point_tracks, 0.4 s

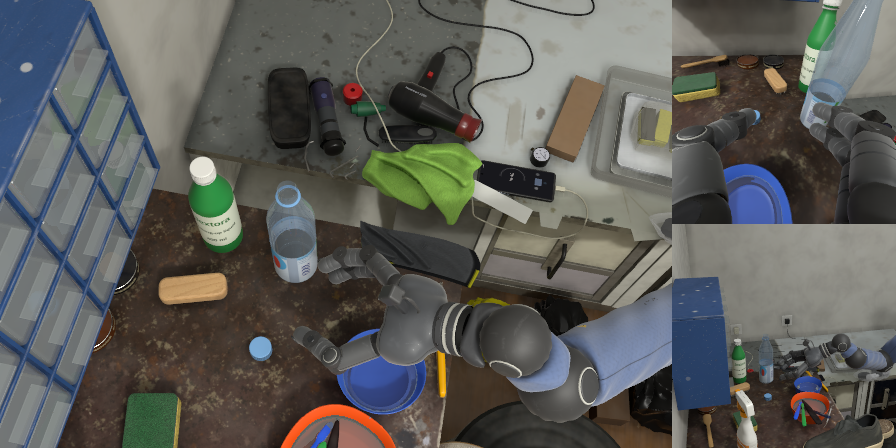R -17 103 949, -81 -9 58, 39 -83 40, 74, tips 0 -49 176, 15 47 178, -15 48 178. Camera 992, 0 -45 -90
0: (401.2, 317.5, 0.879)
1: (307.2, 334.1, 0.930)
2: (335.6, 271.2, 0.968)
3: (0.000, -0.049, 0.176)
4: (0.015, 0.047, 0.178)
5: (-0.015, 0.048, 0.178)

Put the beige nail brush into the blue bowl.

0: (341.8, 341.8, 0.858)
1: (256.0, 356.2, 0.923)
2: (291.2, 293.1, 0.958)
3: (0.000, -0.049, 0.177)
5: (-0.015, 0.047, 0.178)
